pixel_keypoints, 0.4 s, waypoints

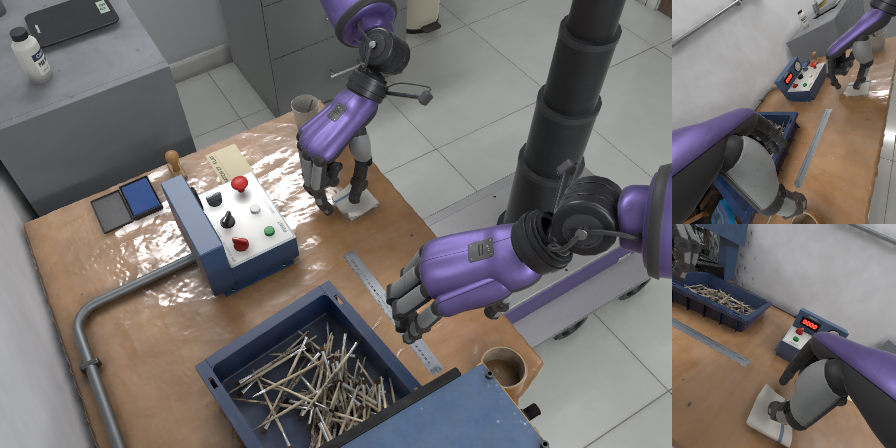R 9 -53 1426, 6 80 60, -84 37 -40, 25, tips 26 44 218, 27 113 219, 11 77 130, -17 71 115, -37 69 104. L 202 143 1107, 5 61 79, 99 4 -9, 112, tips 26 -13 218, 37 -151 219, 7 -151 219, -22 -152 213, -48 -156 191. Camera 1129, -5 -61 -79

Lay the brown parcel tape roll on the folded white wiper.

R494371482508436484487448481t501494499i500512500m499500499r500500500l501500500 L621564500651624500577618500t500501500i500500500m500500500r500500500l500500500
